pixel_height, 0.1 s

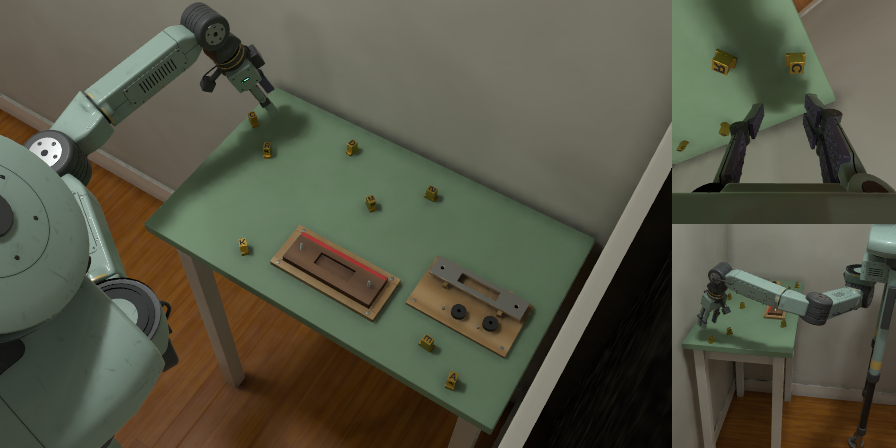R -165 1117 1084, 36 92 15, -38 0 93, 51. Base. Camera 1195, -1 83 56, 100 2 0

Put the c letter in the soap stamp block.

R256098077500493500500 B500500500
